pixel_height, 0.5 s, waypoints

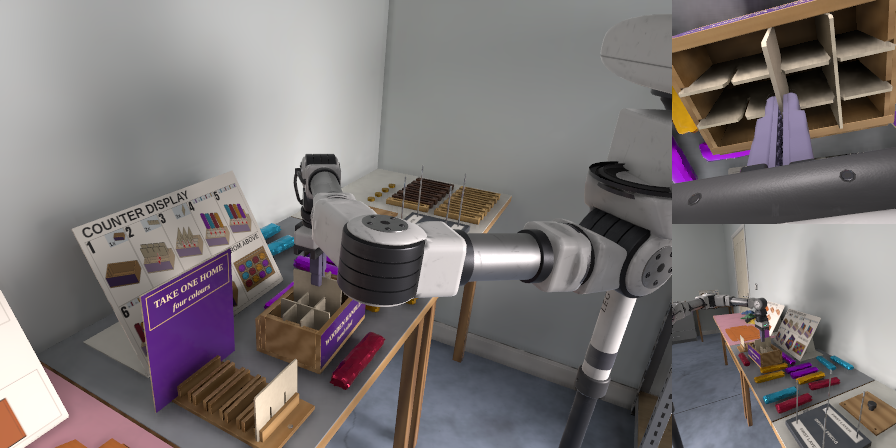R -21 493 846, 0 100 0, -45 0 -89, 2. Base. Camera 633, 1 40 91, 100 -3 0

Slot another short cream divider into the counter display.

R317296095500500500498 B500500500
